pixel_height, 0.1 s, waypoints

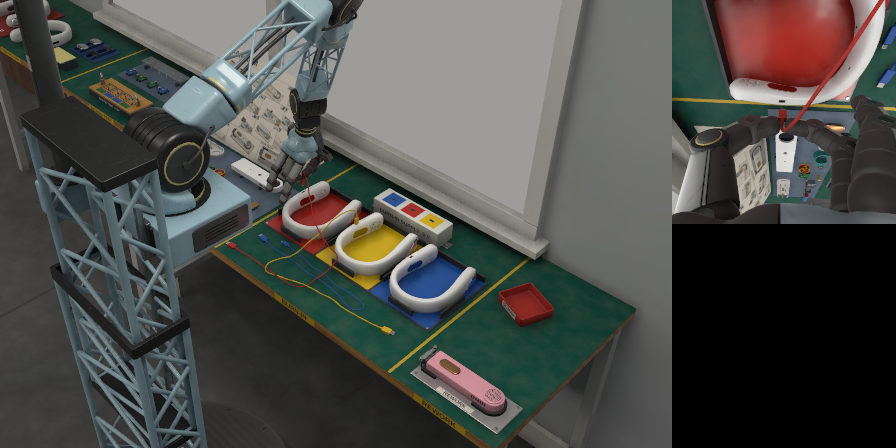R -94 1388 1964, -9 99 13, -72 3 -70, 4, tips 0 -17 159, 30 96 176, 0 11 160, -30 94 176. Base. Camera 1489, 0 62 78, 100 0 0

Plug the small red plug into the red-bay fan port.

R301177101500500502496t500509495i500500500m500487492r500500500 B501500500
